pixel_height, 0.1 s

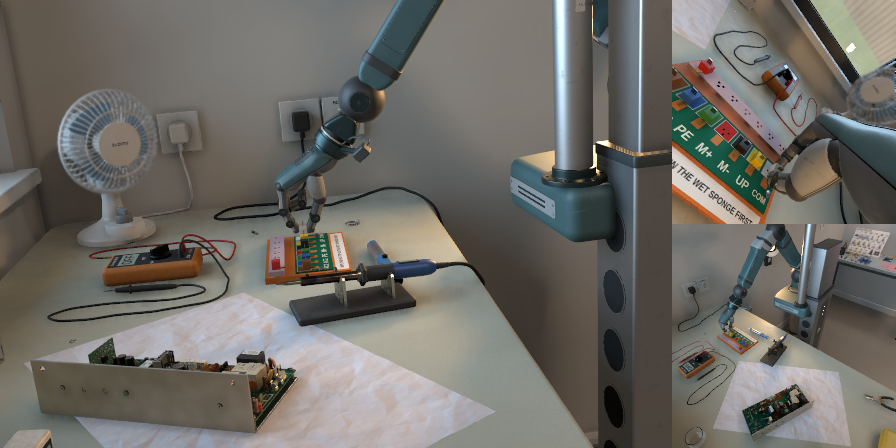R -91 383 1355, -2 99 12, -100 -2 -2, 1, tips 15 35 124, 16 58 124, 7 45 63. Base. Camera 417, -2 27 96, 100 9 0

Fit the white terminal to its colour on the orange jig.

R302225034500500500499t502514496i502489496m500500500 B500500500
